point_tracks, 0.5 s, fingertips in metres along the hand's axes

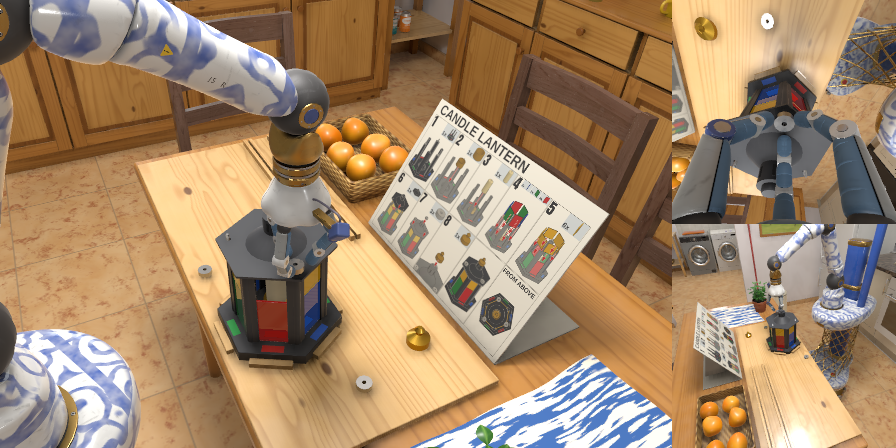R -58 48 832, -5 75 66, -99 7 -16, 27, tips 0 -22 146, 19 11 147, -18 11 147. Base. Camera 763, 3 -79 -61
0: (295.3, 190.8, 0.753)
1: (311.1, 255.4, 0.836)
2: (278.3, 257.9, 0.828)
3 thumb: (0.000, -0.022, 0.146)
4 index: (0.019, 0.011, 0.147)
5 middle: (-0.018, 0.011, 0.147)
base: (0.000, 0.000, 0.000)

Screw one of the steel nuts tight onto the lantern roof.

0: (295.3, 197.8, 0.760)
1: (308.4, 261.4, 0.842)
2: (281.1, 263.5, 0.836)
3 thumb: (0.000, -0.019, 0.145)
4 index: (0.014, 0.008, 0.145)
5 middle: (-0.014, 0.008, 0.145)
